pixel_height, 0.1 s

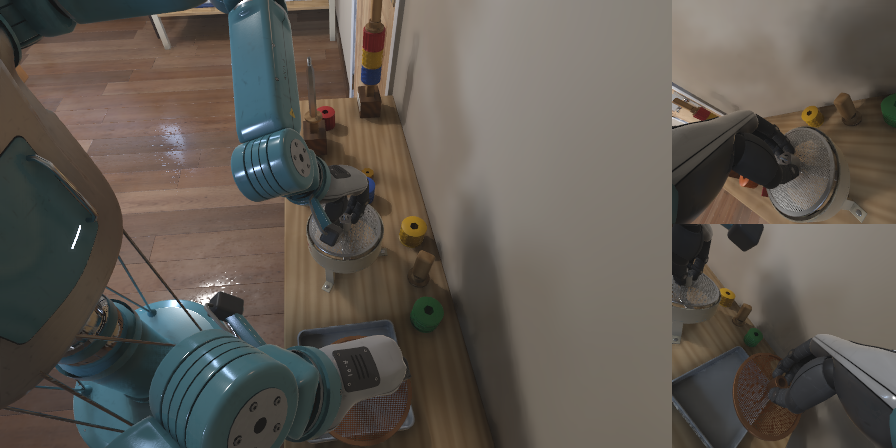R 23 433 87, 0 100 0, 95 0 32, 13, tips 16 33 124, 24 61 125, 6 61 124. L 10 469 342, 0 100 0, -66 0 -75, 14, tips 14 -33 124, 23 -61 125, 6 -62 125. Base. Camera 586, -1 81 58, 100 1 0

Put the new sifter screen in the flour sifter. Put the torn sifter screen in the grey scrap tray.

R359382153500500500487t501511496i498493498m501496498 L343227094500500500486t500492498i499503499m500506498 B500500500
